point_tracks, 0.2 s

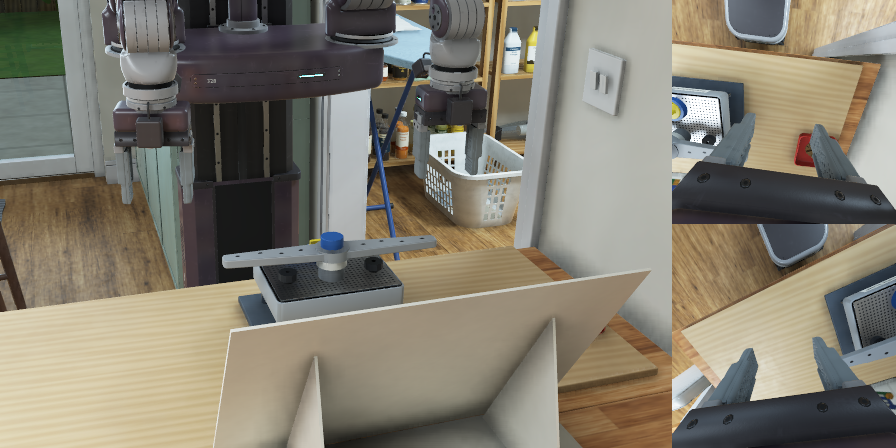R -243 -43 1165, -2 92 40, 100 -1 8, 70. L 166 -86 1286, -2 92 40, 97 -8 22, 70. Base. Camera 1519, 2 -92 -40
0: (151.0, 105.7, 1.116)
1: (123.2, 191.5, 1.161)
2: (190.2, 190.9, 1.168)
10: (450.8, 87.6, 1.238)
11: (473.2, 163.9, 1.296)
12: (416.7, 167.7, 1.276)
base: (0.000, 0.000, 0.000)

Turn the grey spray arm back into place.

0: (150.9, 105.8, 1.116)
1: (123.1, 191.6, 1.161)
2: (190.1, 191.0, 1.168)
10: (457.1, 85.4, 1.246)
11: (478.1, 160.6, 1.307)
12: (423.9, 165.9, 1.280)
